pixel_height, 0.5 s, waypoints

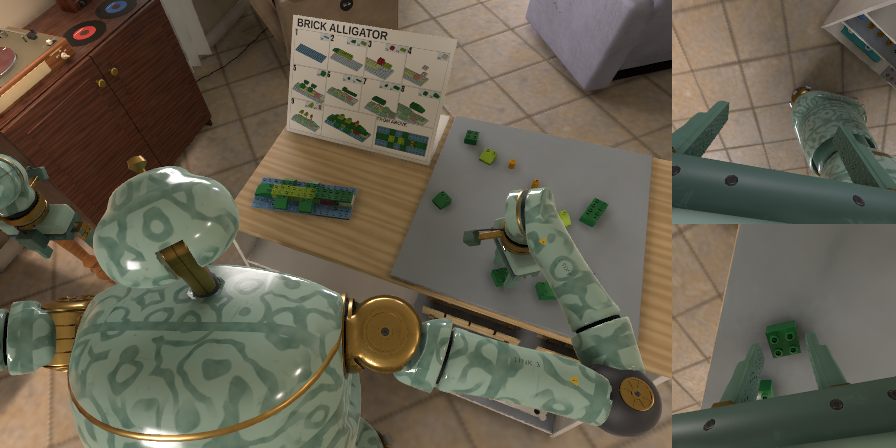R 259 813 418, 1 100 1, -18 -1 98, 45. L -579 661 429, 0 100 0, 100 0 -5, 110. Base. Camera 857, -9 82 56, 99 11 0

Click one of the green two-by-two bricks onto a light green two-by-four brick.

R502274029500499500500 L073250197 B500500500
